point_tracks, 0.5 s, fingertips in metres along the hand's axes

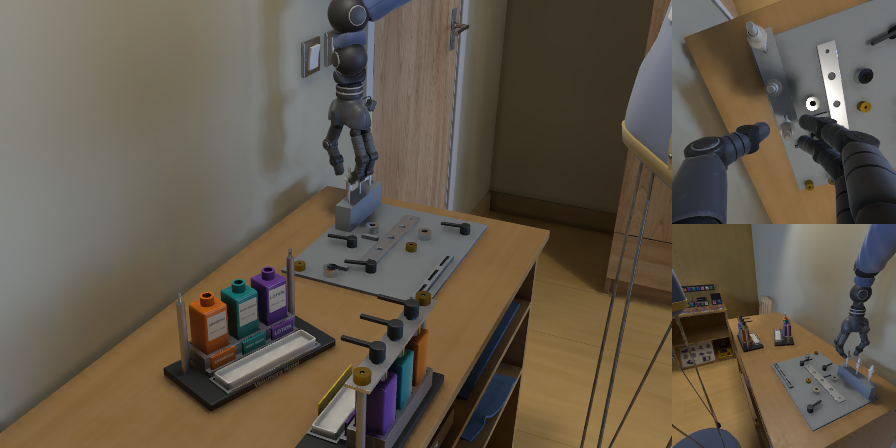R 28 -124 1865, -1 90 44, 68 32 -66, 37, tips 0 -30 177, 15 29 178, -15 29 178. Base. Camera 841, 1 -90 -43
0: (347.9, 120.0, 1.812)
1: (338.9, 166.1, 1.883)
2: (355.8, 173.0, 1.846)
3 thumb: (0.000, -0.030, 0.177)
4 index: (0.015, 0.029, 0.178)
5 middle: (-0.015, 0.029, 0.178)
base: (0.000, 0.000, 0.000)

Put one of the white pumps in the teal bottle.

0: (348.1, 125.5, 1.818)
1: (340.9, 172.0, 1.884)
2: (353.7, 177.4, 1.856)
3 thumb: (0.000, -0.027, 0.177)
4 index: (0.015, 0.026, 0.178)
5 middle: (-0.015, 0.025, 0.178)
